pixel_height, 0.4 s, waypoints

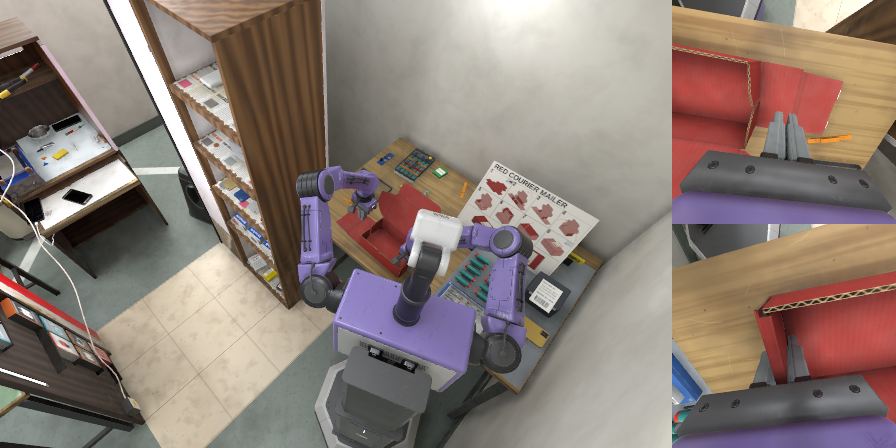R 291 1287 702, 0 100 1, -68 -1 73, 13. L 110 1204 895, 0 100 0, -68 0 73, 6. Base. Camera 1442, 0 82 58, 100 0 0

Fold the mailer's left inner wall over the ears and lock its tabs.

R417274151503500503491 L355211221500500501494 B500500500
